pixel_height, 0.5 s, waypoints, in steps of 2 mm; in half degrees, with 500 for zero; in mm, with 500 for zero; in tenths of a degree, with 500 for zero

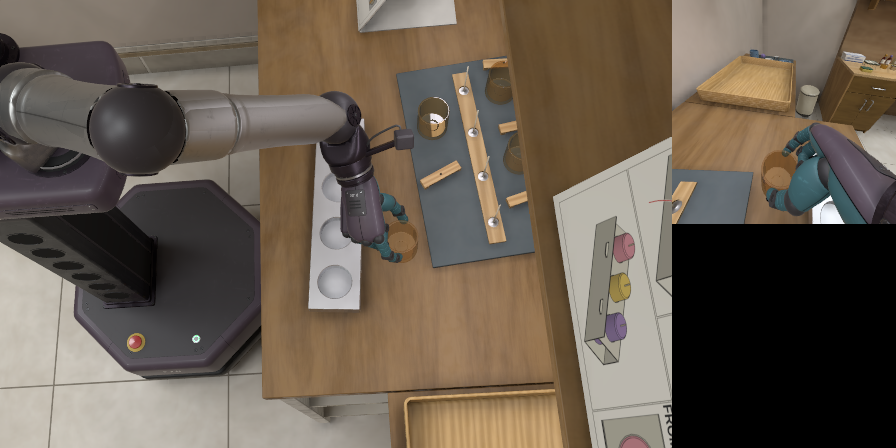R 14 1106 354, 47 88 -8, -17 0 -98, 33, tips 15 14 124, 15 78 125, 7 45 63, -10 42 56, -22 41 51. Base. Camera 2010, -8 94 32, 100 8 0

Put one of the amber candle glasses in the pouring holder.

R332269448501515501486t501518497i502482497m500500500r500500500l500500500 B500500500
